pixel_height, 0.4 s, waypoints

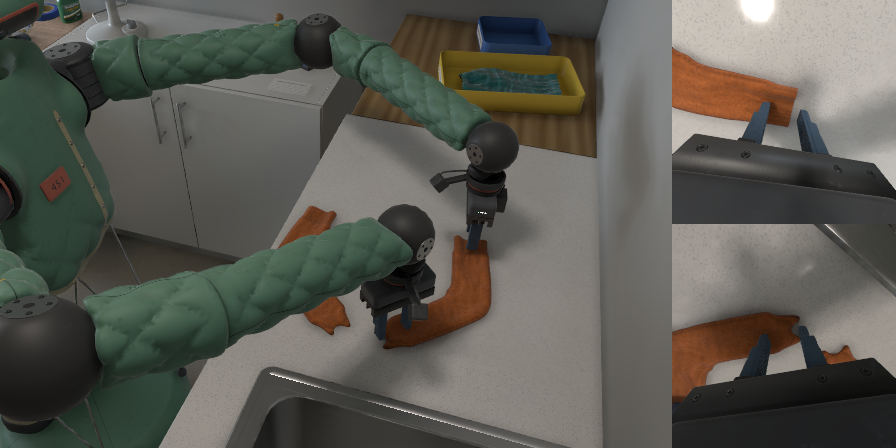R 108 810 655, 0 100 0, -89 0 -45, 40. L 279 808 880, 0 100 1, 17 -1 99, 39. Base. Camera 840, 1 66 75, 100 -2 0

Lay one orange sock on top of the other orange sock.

R391332013500500500492 L470241014499500500493 B500500500
